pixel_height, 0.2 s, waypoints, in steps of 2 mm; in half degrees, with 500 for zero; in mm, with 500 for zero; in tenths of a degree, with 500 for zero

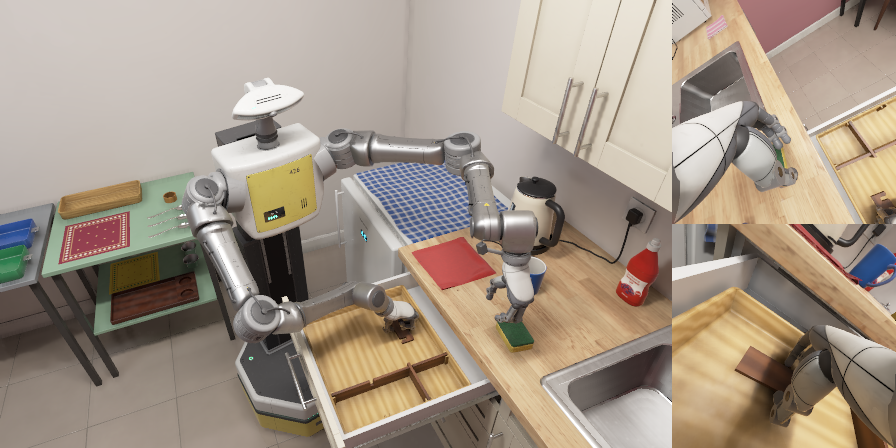R 145 1186 965, 0 100 0, 96 -1 27, 27, tips 15 21 122, 17 80 123, 7 47 80, -11 44 72. L 357 890 783, -24 92 32, -37 -39 84, 39, tips 14 -23 134, 25 -78 135, 7 -78 135, -11 -44 71. Base. Camera 1955, -3 61 79, 100 6 0

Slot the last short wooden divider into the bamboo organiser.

R399328383500500500496t501502500i501495500m500500500r500500500 L495305532500500500501t500501500i500500500m500500500r500500500 B500500500
